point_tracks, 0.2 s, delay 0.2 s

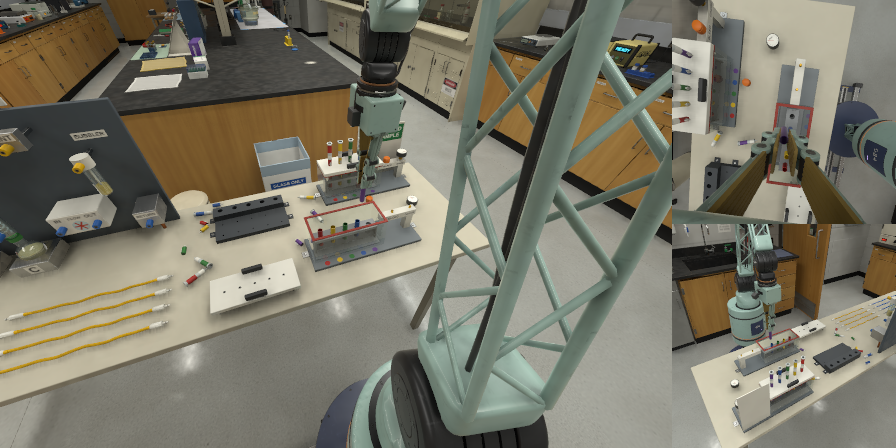R 84 -133 742, -3 70 72, 33 68 -65, 14. Base. Camera 682, 0 -70 -71
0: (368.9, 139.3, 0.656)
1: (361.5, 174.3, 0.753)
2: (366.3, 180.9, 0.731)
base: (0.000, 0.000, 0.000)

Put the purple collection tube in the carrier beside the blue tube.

0: (375.2, 162.0, 0.690)
1: (369.1, 193.9, 0.784)
2: (372.6, 198.8, 0.768)
